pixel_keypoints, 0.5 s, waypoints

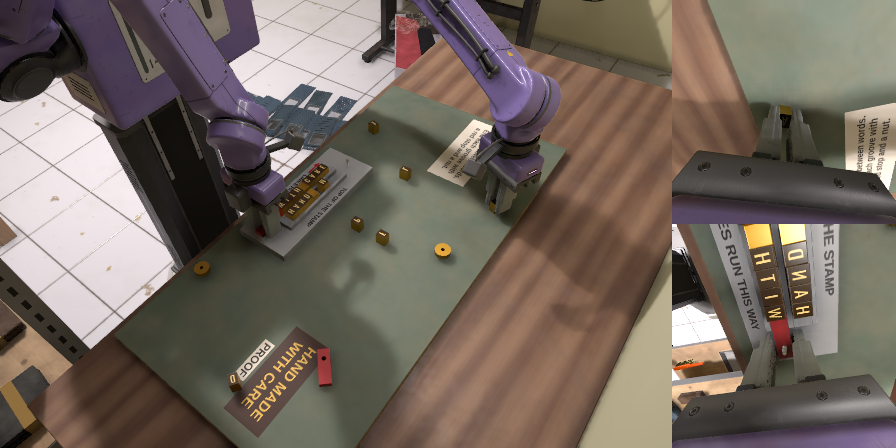R -121 0 864, 8 65 76, 79 43 -45, 24. L 278 -40 863, 8 64 76, -47 -65 60, 13. Camera 687, -8 -64 -76

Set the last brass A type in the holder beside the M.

R411406477417476480436493479 L662350466645428467654443470
